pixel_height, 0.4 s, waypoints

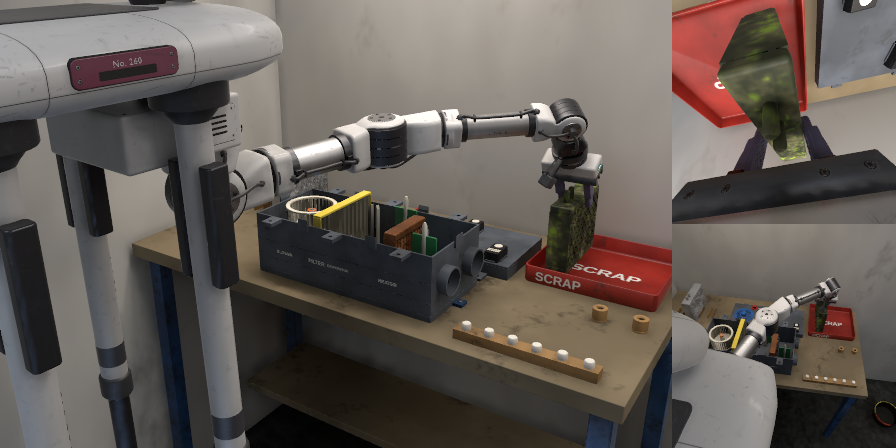R 501 518 1438, 29 87 41, -82 0 58, 46. Base. Camera 670, -1 37 93, 100 2 0

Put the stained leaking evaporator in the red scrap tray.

R573207130500500500490 B500500500
